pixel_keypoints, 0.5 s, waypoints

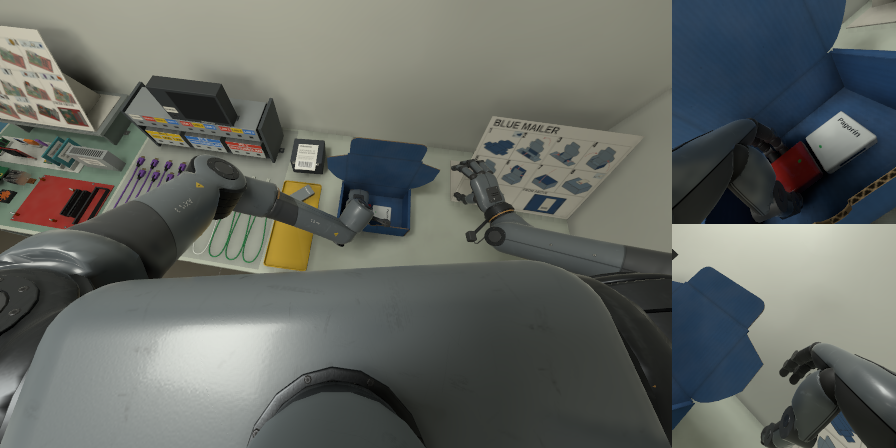R 371 -128 678, -16 -35 92, -17 -91 -38, 68, tips 17 5 123, 27 89 125, 6 89 125, -16 89 121. L 86 -52 824, -2 35 94, -14 93 -35, 51, tips 17 -15 123, 27 -82 125, 6 -83 125, -16 -83 121. Base. Head -3 69. Camera 1568, 0 -36 -93

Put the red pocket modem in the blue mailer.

R652448500620454498621416503t500500500i501501500m500500500r500500500 L527454500521493498523463503t500503500i500497500m500497500r500497500 B500500500
